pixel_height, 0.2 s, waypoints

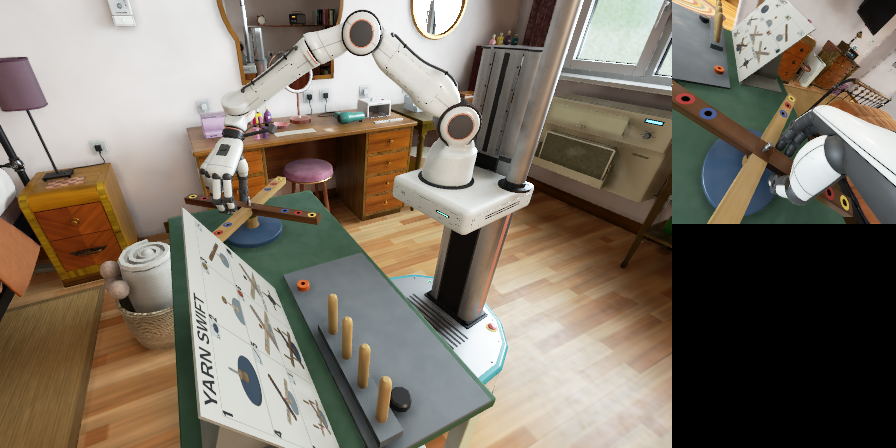R -306 481 895, 2 100 -1, -28 0 -96, 45, tips 22 33 176, 34 99 178, 9 99 178, -14 58 90, -31 56 81. Base. Camera 577, 0 53 85, 100 0 0

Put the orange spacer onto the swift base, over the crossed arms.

R235199111500502500501t500500500i500499500m500500500r500500503l501500501 B500500500
